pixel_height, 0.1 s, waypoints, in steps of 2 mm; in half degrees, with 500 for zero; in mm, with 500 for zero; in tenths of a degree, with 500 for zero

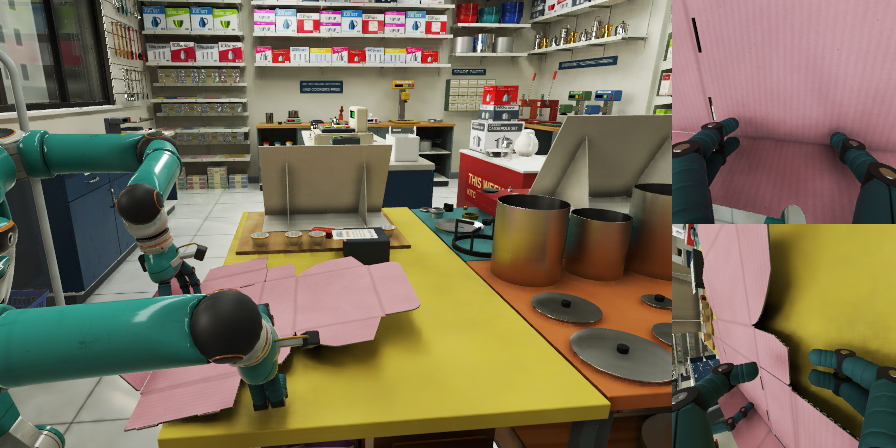R -96 384 572, 7 67 74, 15 73 -67, 48, tips 0 -33 129, 12 32 131, -12 32 131. L -303 410 786, 17 97 20, 5 19 -98, 101, tips 0 60 145, 12 -57 147, -12 -58 147. Base. Camera 1254, 0 29 96, 100 0 0

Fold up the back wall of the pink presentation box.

R272358435500500500499t500500501i500499500m500499500 L185310418500499501502t500500499i500500500m500500500 B500500500
